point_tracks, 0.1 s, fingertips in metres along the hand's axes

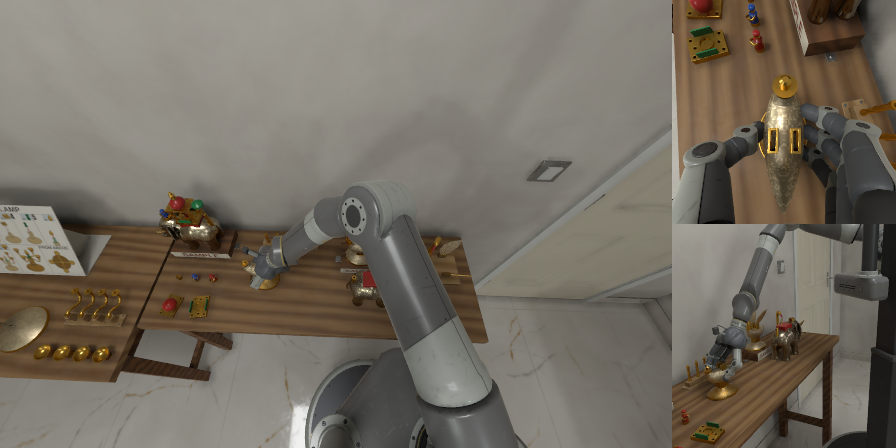R -285 174 962, -51 35 79, 28 -80 54, 45, tips 0 -35 175, 30 29 178, 0 33 177, -30 25 178. Base. Head 43 56. Camera 1777, 0 -56 -83
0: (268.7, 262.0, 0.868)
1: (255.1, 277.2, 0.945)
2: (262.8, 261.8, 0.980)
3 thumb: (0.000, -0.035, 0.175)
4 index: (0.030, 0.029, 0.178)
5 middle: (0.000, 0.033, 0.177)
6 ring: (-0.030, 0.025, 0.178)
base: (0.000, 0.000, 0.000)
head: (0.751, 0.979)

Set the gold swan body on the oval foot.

0: (268.7, 262.0, 0.868)
1: (255.1, 277.2, 0.945)
2: (262.8, 261.7, 0.980)
3 thumb: (0.000, -0.036, 0.175)
4 index: (0.030, 0.030, 0.178)
5 middle: (0.000, 0.035, 0.178)
6 ring: (-0.030, 0.027, 0.178)
